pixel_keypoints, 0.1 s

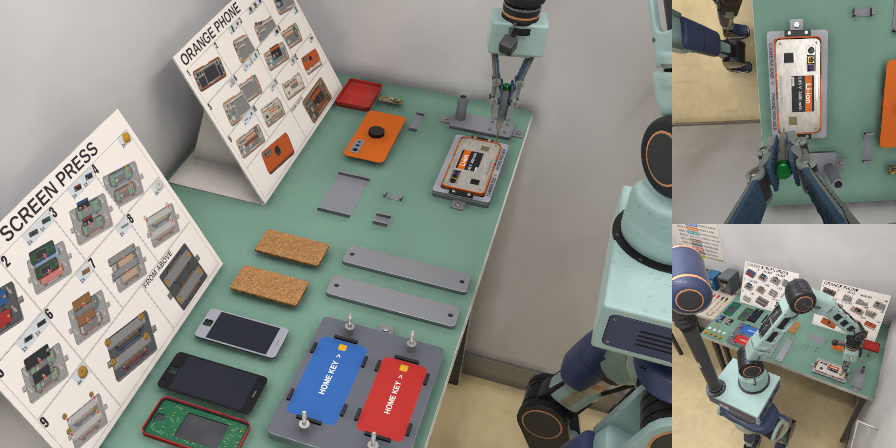R 306 -214 1541, -4 77 64, -99 -10 6, 11. Base. Camera 933, 2 -76 -64

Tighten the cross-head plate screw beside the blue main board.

R672244484667332486656334483 B500500500
